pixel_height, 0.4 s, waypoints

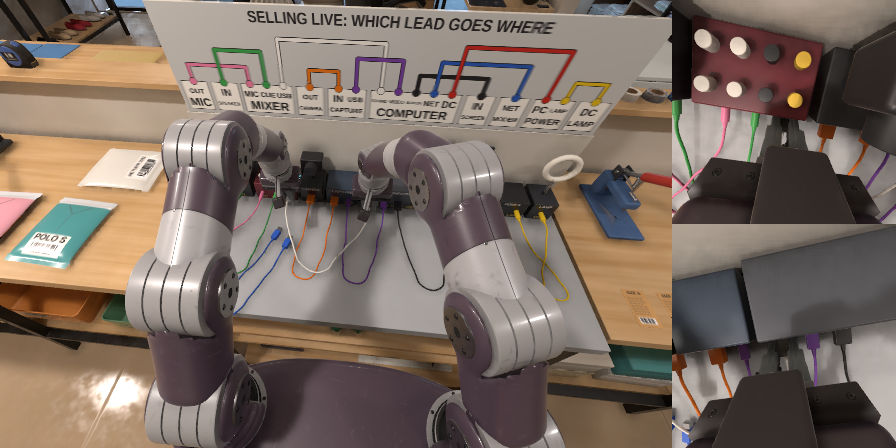R 92 615 554, 4 94 33, 100 0 -10, 16. L -134 615 581, 3 96 26, 99 0 -10, 12. Base. Camera 652, 0 79 62, 100 0 0

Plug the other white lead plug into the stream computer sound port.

R369200038501500500484 L287193038501500500489 B500500500
